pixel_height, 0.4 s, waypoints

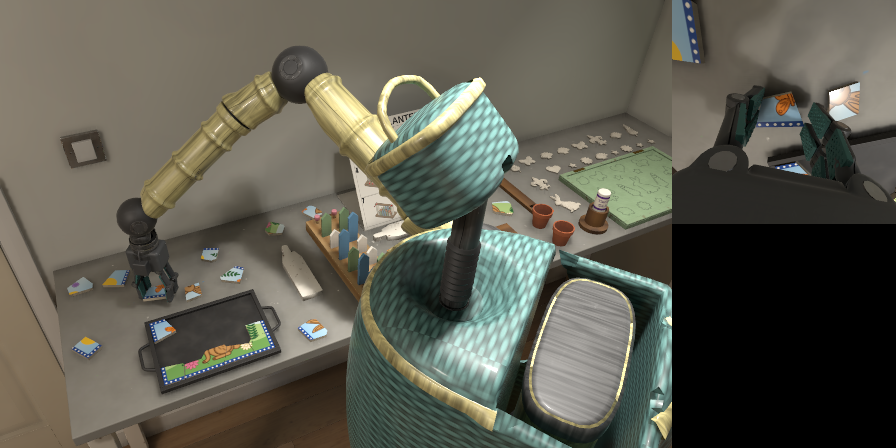R -449 1021 1002, 0 100 1, 99 0 -14, 59. Base. Camera 1057, 0 63 78, 100 1 0

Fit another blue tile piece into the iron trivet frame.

R159288056500427500490 B500500500
